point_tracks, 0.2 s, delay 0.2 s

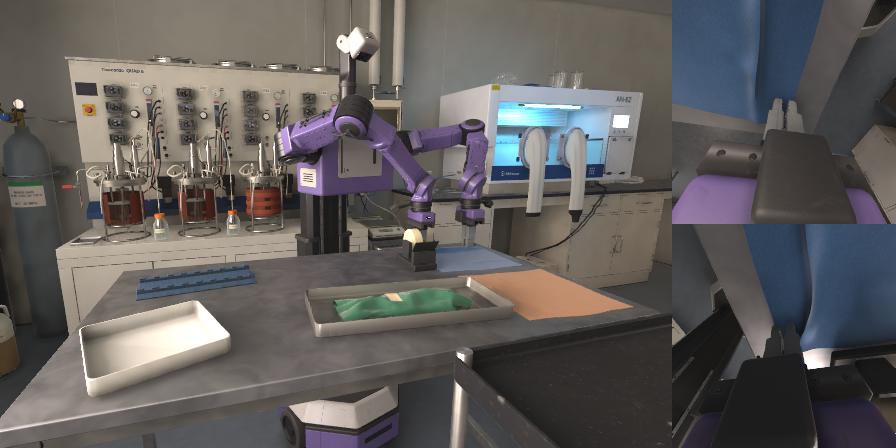R 276 77 1205, 1 98 20, 29 19 -94, 7. L 455 65 1259, 0 98 20, -29 -19 94, 7. Base. Camera 330, 0 -98 -20
0: (419.8, 210.4, 1.181)
1: (416.3, 245.2, 1.218)
2: (420.5, 247.3, 1.193)
10: (469.2, 207.5, 1.235)
11: (464.3, 241.0, 1.272)
12: (469.3, 242.9, 1.246)
base: (0.000, 0.000, 0.000)

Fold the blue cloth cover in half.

0: (420.2, 211.5, 1.179)
1: (416.7, 246.4, 1.215)
2: (420.7, 248.4, 1.191)
10: (469.9, 208.6, 1.233)
11: (465.1, 242.0, 1.269)
12: (469.8, 243.9, 1.245)
